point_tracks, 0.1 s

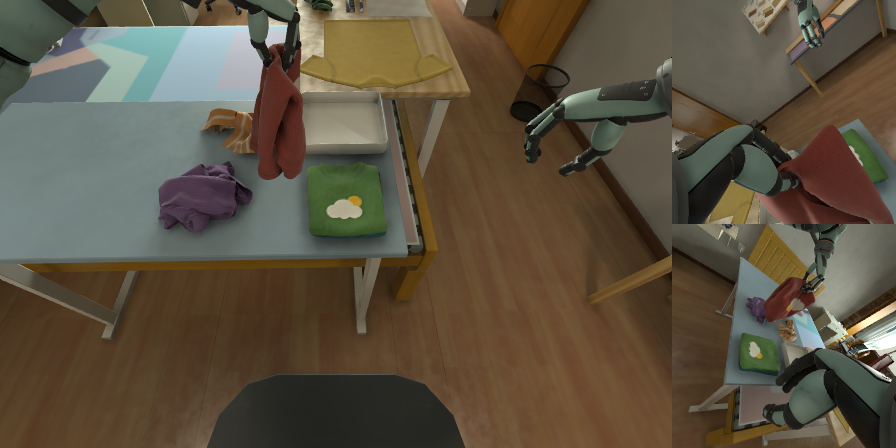R 274 -81 383, 0 56 83, -76 -53 36, 26, tips 13 20 105, 18 59 105, 3 59 105. L -81 -226 433, -5 54 84, -92 31 -25, 2, tips 10 -29 105, 17 -43 105, 2 -45 107. Base. Head 0 50. Camera 1371, 0 -55 -83
0: (625.3, 66.5, 0.283)
1: (569.0, 168.1, 0.375)
2: (532.0, 151.5, 0.391)
3: (0.013, 0.020, 0.105)
4: (0.018, 0.059, 0.105)
5: (0.003, 0.059, 0.105)
10: (267.0, -40.6, 0.332)
11: (271.4, 67.3, 0.430)
12: (286.3, 64.5, 0.435)
13: (0.010, -0.029, 0.105)
14: (0.017, -0.043, 0.105)
15: (0.002, -0.045, 0.107)
base: (0.000, 0.000, 0.000)
head: (0.001, 0.874)

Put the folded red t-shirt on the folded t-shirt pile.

0: (625.4, 66.5, 0.283)
1: (569.2, 168.1, 0.374)
2: (531.9, 151.4, 0.391)
3: (0.013, 0.019, 0.104)
5: (0.004, 0.059, 0.105)
10: (275.2, -39.8, 0.340)
11: (280.1, 65.7, 0.439)
12: (292.5, 62.3, 0.445)
13: (0.016, -0.062, 0.089)
14: (0.016, -0.022, 0.095)
15: (0.004, -0.033, 0.100)
head: (0.003, 0.871)
